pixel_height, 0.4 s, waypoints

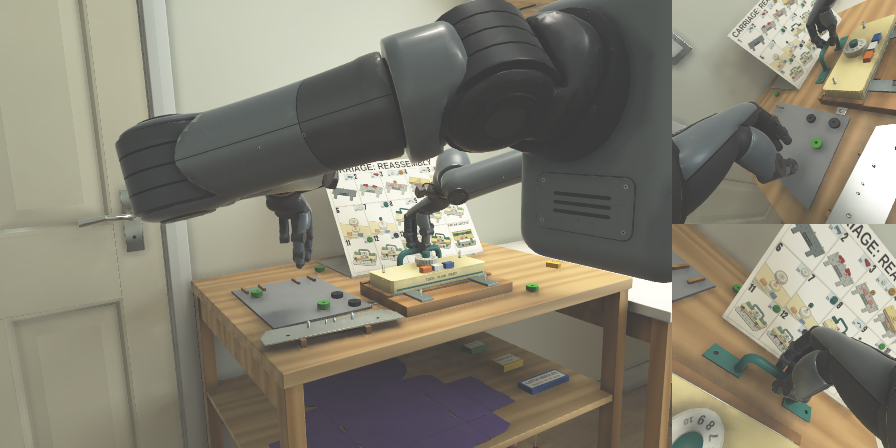R 188 288 1211, 1 100 0, -47 0 88, 13, tips 17 32 124, 25 62 125, 6 62 125, -13 40 67. L -76 232 946, -1 100 1, -5 1 -100, 23, tips 17 -27 124, 25 -66 125, 6 -66 124, -13 -40 67. Base. Camera 356, -1 18 98, 100 4 0

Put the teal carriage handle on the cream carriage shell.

R419247067500500500487t503525490i499488496m500489495r500500497 L300256124500500500501t500500500i500500500m500501500r500500499 B500500500
